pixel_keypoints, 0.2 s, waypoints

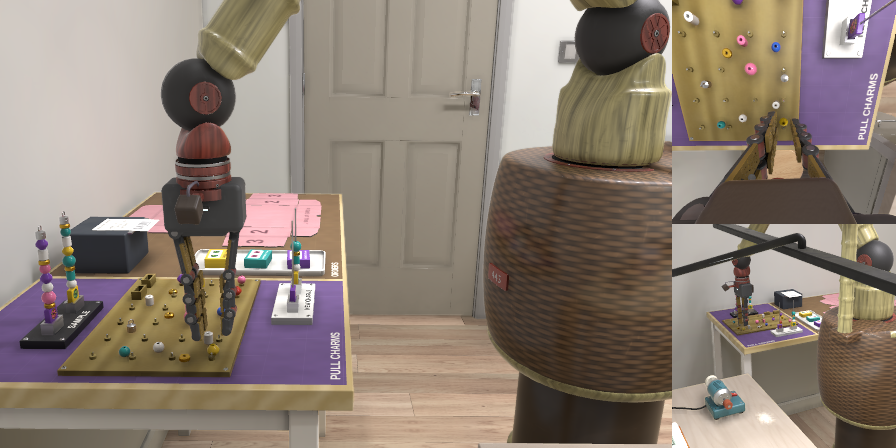R -157 120 744, 0 96 28, 100 -1 5, 21. Base. Camera 368, 1 -96 -27

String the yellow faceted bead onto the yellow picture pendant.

R370509495360644495392644493 B500500500
